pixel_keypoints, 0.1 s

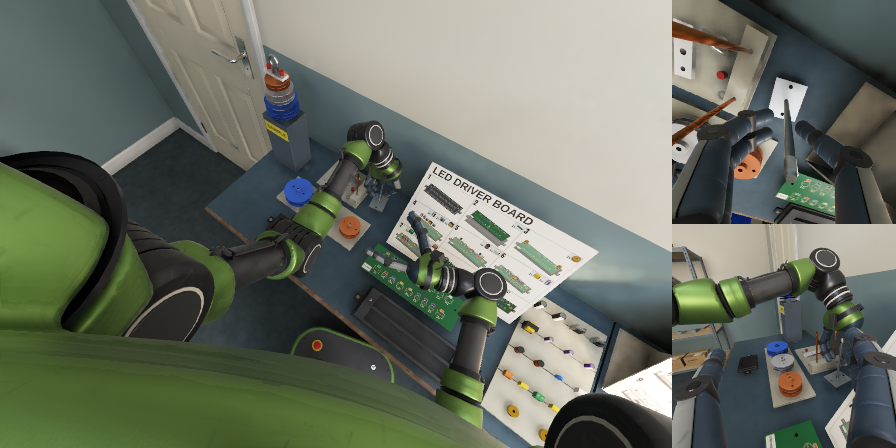R 139 26 692, -62 -69 36, 78 -55 29, 126, tips 0 -75 146, 12 74 147, -12 74 147. L 144 -105 907, 0 46 89, 96 25 -13, 23, tips 0 21 146, 12 -19 147, -12 -19 147. Camera 848, 0 -46 -89

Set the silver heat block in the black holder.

R590568500t500500500i500500500m500500500 L550415501552453500536447501t500500500i500500500m500500500
